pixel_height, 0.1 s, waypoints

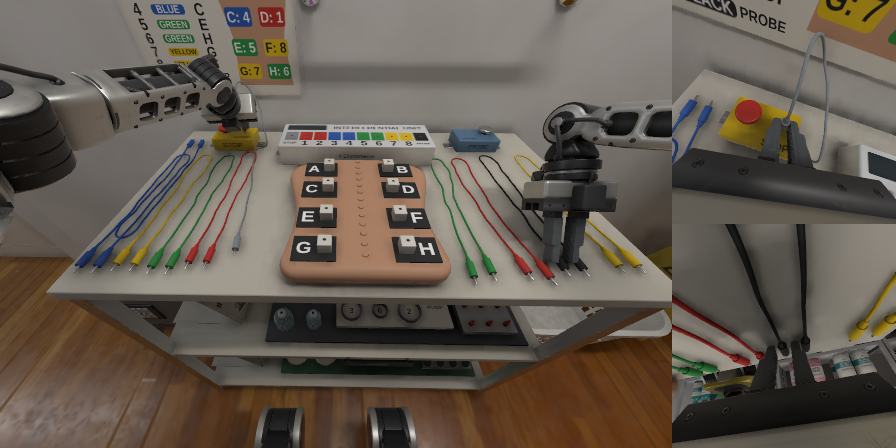R 375 329 247, -1 77 -64, 100 0 -2, 20. L -249 280 641, -10 67 74, 99 1 13, 11. Base. Head 0 46. Camera 345, 0 72 70, 100 0 0

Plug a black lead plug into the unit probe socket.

R560254016500499500500 L241123063498501499489 B500500500
